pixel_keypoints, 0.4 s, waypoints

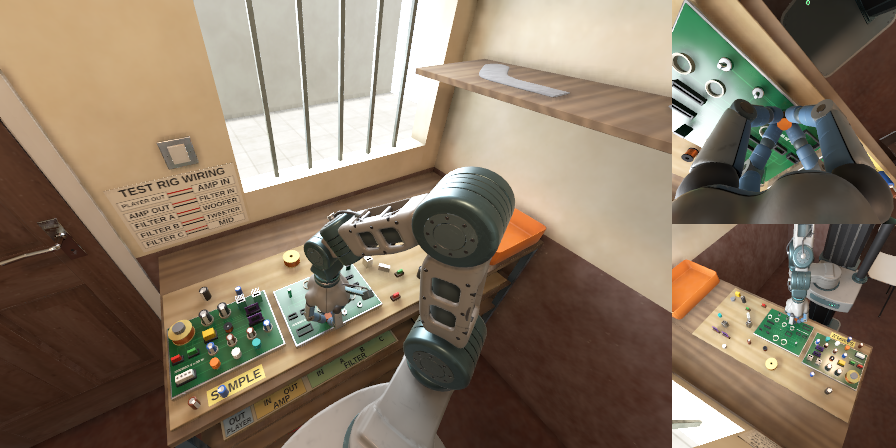R -20 244 726, 0 75 66, -88 31 -36, 13, tips 0 -15 156, 16 0 157, 0 17 157, -16 0 156. Base. Camera 717, 0 -76 -65

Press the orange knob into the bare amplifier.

R491598512495635507488640513t500521487i467500476m500467476r532500477 B500500500
